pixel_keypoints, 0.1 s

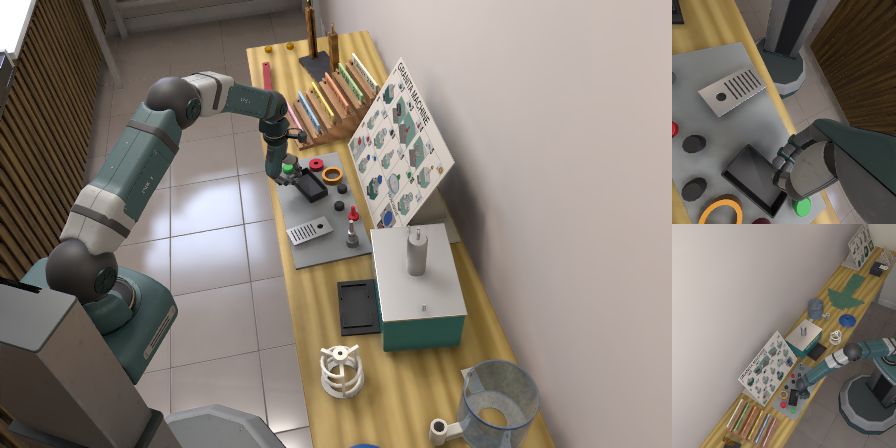R -106 -131 1592, 55 28 79, -63 75 18, 1, tips 16 41 121, 23 57 124, 6 57 123. Base. Camera 1954, -6 -67 -74

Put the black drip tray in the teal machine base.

R432404502464420501456435502t499491503i501507501m500506502 B500500500
